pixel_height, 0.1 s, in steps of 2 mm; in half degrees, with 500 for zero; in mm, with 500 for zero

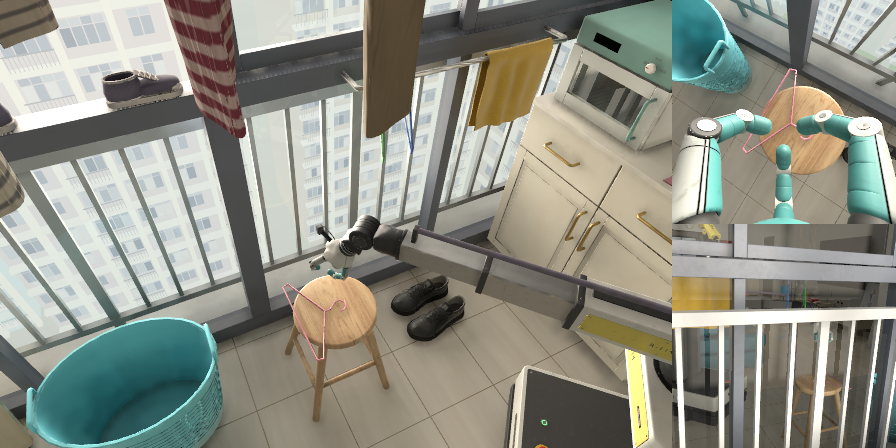R -43 1075 868, -47 85 22, 83 34 45, 32, tips 0 -24 133, 21 12 132, -21 11 132. Camera 1768, 0 72 70, 100 0 0

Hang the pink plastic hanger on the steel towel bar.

R323271333500500500501t500500500i501501500m500500500
